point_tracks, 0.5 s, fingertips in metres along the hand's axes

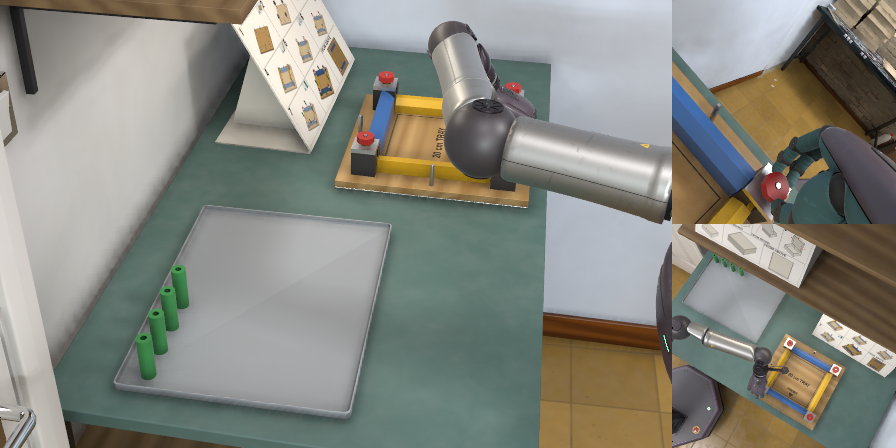R 297 -130 1705, 0 82 57, 100 -5 8, 19, tips 10 31 123, 25 67 125, 5 63 124, -10 43 56, -22 42 51. Base. Camera 1755, 0 -82 -57
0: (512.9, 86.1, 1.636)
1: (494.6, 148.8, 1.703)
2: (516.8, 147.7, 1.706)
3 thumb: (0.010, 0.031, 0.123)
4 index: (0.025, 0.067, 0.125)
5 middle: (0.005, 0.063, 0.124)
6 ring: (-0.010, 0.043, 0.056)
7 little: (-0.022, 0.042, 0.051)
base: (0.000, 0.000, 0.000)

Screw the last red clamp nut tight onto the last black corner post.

0: (512.9, 85.1, 1.638)
1: (499.2, 146.8, 1.707)
2: (511.6, 148.1, 1.704)
3 thumb: (0.030, 0.060, 0.110)
4 index: (0.020, 0.047, 0.118)
5 middle: (0.005, 0.054, 0.120)
